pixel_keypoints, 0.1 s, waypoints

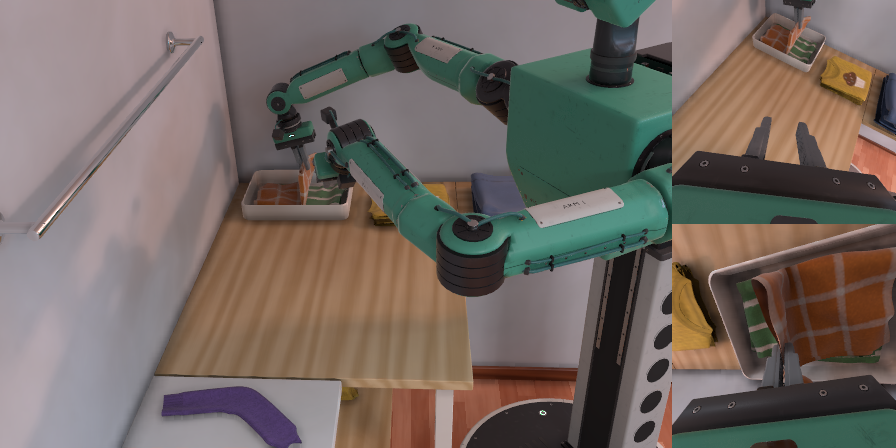R -89 -166 2067, 29 84 46, -95 20 24, 3. L 1 -92 1526, -13 28 95, 97 -17 18, 33. Base. Camera 1807, -6 -86 -51

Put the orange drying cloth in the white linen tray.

R461362503475418504470420503 L508403500512431500487437500 B500500500
